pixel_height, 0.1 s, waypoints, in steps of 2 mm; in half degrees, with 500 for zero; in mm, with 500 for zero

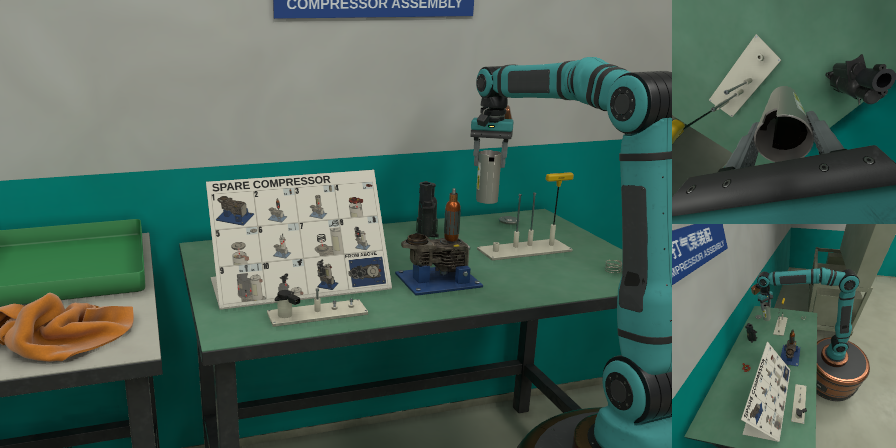R 433 469 1919, 0 100 0, -96 0 30, 62. Camera 1444, 0 32 95, 100 0 0

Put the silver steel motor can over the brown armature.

R489150511500448500490
